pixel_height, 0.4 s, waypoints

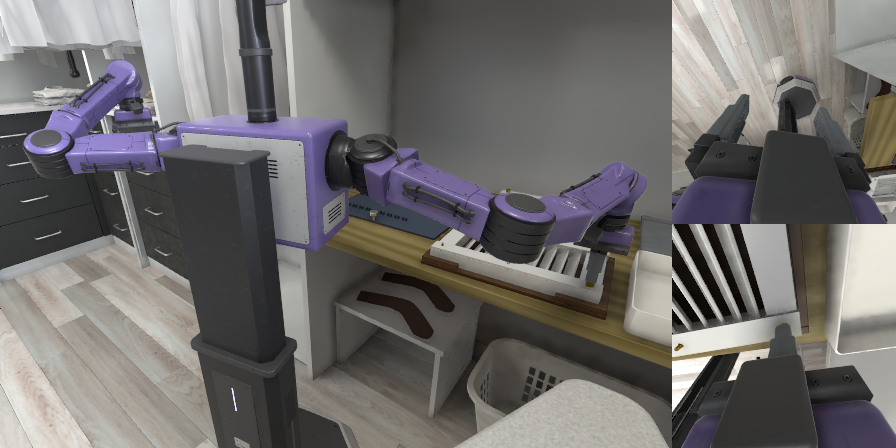R 560 449 710, 2 100 0, 80 -2 -61, 0. L -601 241 1135, 0 100 0, 91 0 43, 94. Base. Camera 528, -1 40 92, 100 2 0

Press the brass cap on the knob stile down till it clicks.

R592273083500500502501 L142149290500500501500 B500500501
